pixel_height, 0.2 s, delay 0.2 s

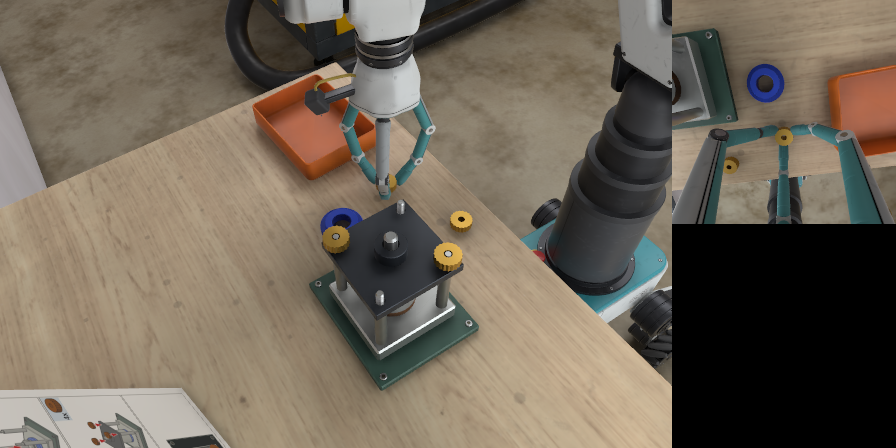R 23 572 511, 0 100 0, 11 0 99, 22, tips 0 -17 199, 15 9 198, -16 8 199. Camera 594, -6 79 61, 100 8 0

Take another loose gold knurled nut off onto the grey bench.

R385186012500506500485t500510497i487492495m514491495
